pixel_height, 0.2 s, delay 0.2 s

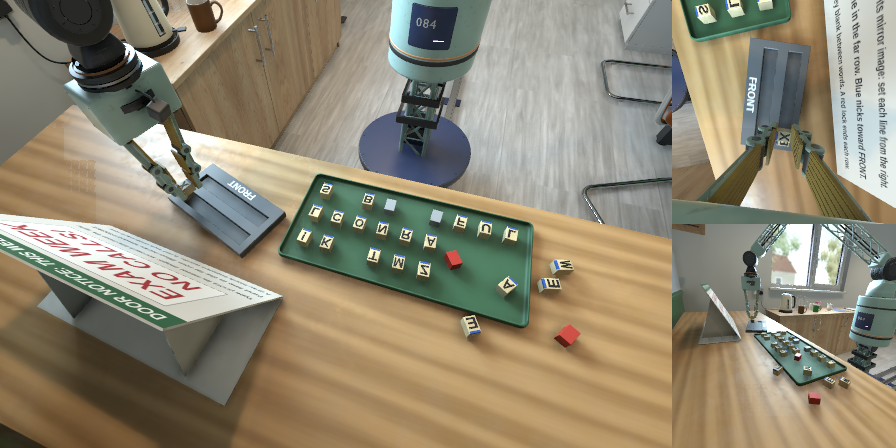R -333 513 457, 2 100 0, -63 1 -78, 27. Camera 592, -4 83 56, 100 5 0

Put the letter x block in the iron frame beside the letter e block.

R183184073500500502490
